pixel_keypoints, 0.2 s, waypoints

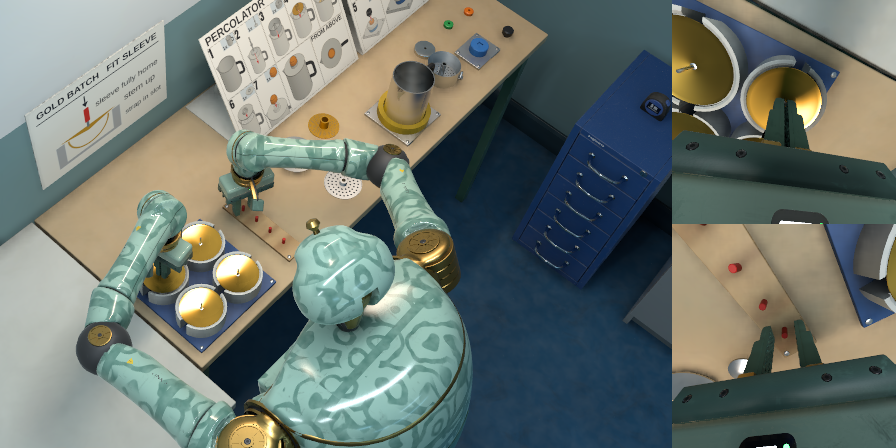R -203 -38 2062, -14 53 84, -86 36 -37, 26. L -354 95 1910, -14 55 83, -86 -47 17, 2. Base. Camera 2559, 13 -53 -84

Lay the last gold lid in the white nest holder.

R411427500417467500398478500 L327523502324567502331573502 B500500500
